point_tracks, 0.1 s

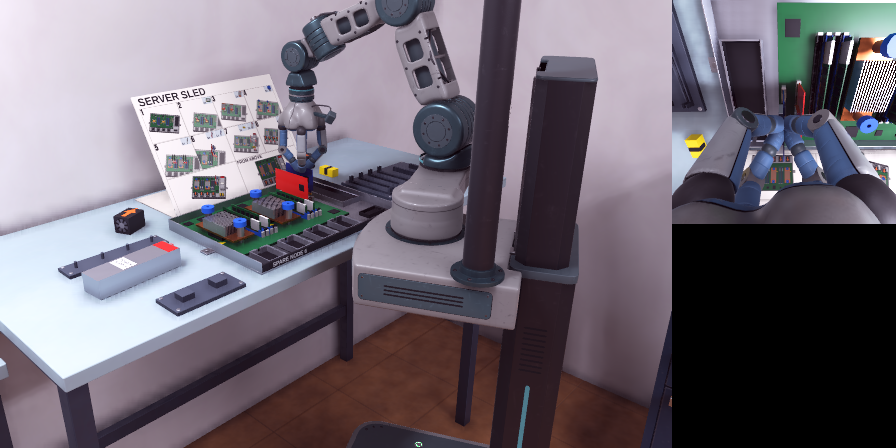R -82 -144 1589, -1 92 39, -100 0 -2, 2, tips 0 -11 155, 10 0 157, 0 10 157, -11 0 156. Base. Camera 584, 0 -92 -39
0: (300.7, 115.3, 1.542)
1: (305.7, 163.8, 1.589)
2: (296.7, 163.8, 1.588)
3: (0.000, -0.011, 0.155)
4: (0.010, 0.000, 0.157)
5: (0.000, 0.010, 0.157)
6: (-0.011, 0.000, 0.156)
base: (0.000, 0.000, 0.000)

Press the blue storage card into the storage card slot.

0: (300.8, 117.8, 1.544)
1: (305.3, 166.2, 1.591)
2: (297.1, 166.2, 1.590)
3: (0.000, 0.003, 0.146)
4: (-0.017, 0.000, 0.137)
5: (0.000, -0.017, 0.138)
6: (0.015, 0.000, 0.138)
